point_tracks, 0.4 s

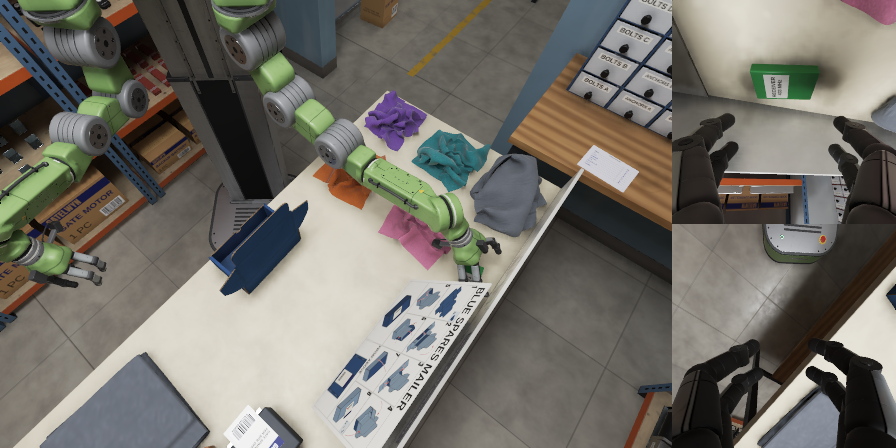R -623 130 927, 20 44 87, 98 -10 -17, 53, tips 18 -34 147, 18 34 146, -18 33 146, -18 -34 147. L 388 121 970, 59 59 55, 43 -81 40, 110, tips 18 63 146, 18 -63 146, -18 -63 147, -18 63 147. Base. Camera 1806, -2 -45 -89
0: (43.4, 257.6, 0.822)
1: (73.3, 276.2, 0.933)
2: (98.5, 273.8, 0.921)
3: (0.018, -0.034, 0.147)
4: (0.018, 0.034, 0.146)
5: (-0.018, 0.033, 0.146)
6: (-0.018, -0.034, 0.147)
10: (465.1, 244.0, 0.904)
11: (490.0, 248.6, 0.996)
12: (476.5, 291.3, 0.944)
13: (0.018, 0.063, 0.146)
14: (0.018, -0.063, 0.146)
15: (-0.018, -0.063, 0.147)
16: (-0.018, 0.063, 0.147)
base: (0.000, 0.000, 0.000)

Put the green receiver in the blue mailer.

0: (43.0, 257.1, 0.823)
1: (73.0, 275.7, 0.934)
2: (98.2, 273.4, 0.921)
5: (-0.018, 0.034, 0.146)
6: (-0.018, -0.033, 0.147)
10: (463.6, 245.2, 0.914)
11: (488.6, 249.8, 1.006)
12: (475.0, 292.2, 0.954)
